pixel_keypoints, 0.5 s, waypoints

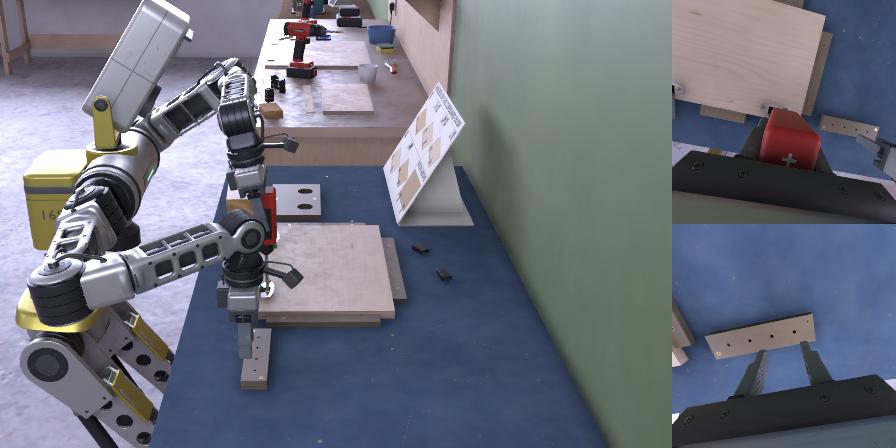R -153 204 1381, -1 92 39, 5 39 -92, 45. L -139 -7 1551, 20 90 40, 2 40 -92, 42. Base. Camera 1647, 1 -92 -40

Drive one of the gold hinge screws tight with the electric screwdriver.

R408583500 L412415502427509505429493499 B500500500
